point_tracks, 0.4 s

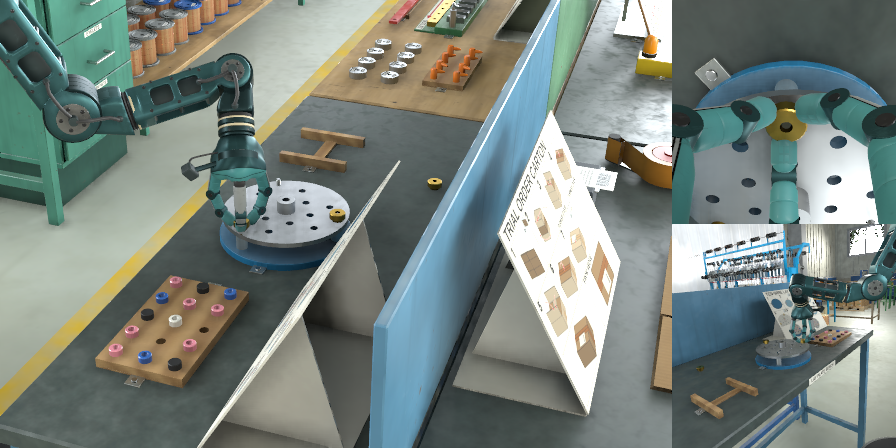R -162 -6 1741, -1 87 50, -12 -50 86, 19, tips 0 -15 150, 15 9 151, -18 10 151. Base. Camera 940, 1 -86 -50
0: (236.7, 155.7, 1.680)
1: (239.9, 224.9, 1.724)
2: (238.9, 213.7, 1.757)
3: (0.000, -0.015, 0.150)
4: (0.015, 0.009, 0.151)
5: (-0.018, 0.010, 0.151)
base: (0.000, 0.000, 0.000)

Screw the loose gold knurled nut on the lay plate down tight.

0: (237.8, 154.7, 1.682)
1: (240.6, 223.4, 1.727)
2: (240.0, 212.9, 1.758)
3: (0.000, -0.016, 0.150)
4: (0.016, 0.009, 0.151)
5: (-0.019, 0.011, 0.152)
